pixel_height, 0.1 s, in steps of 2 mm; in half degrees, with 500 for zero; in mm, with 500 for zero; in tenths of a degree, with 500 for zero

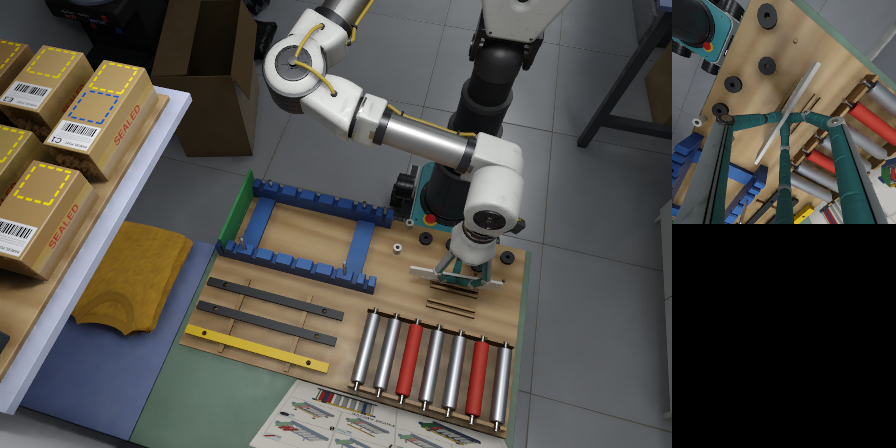R 228 914 389, 0 100 0, -20 0 -98, 1, tips 0 -9 197, 4 4 197, -4 4 197. Base. Camera 1765, -1 87 49, 100 2 0

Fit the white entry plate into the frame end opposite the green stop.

R441268430500469500532t500525490i473482484m526483485 B500500500
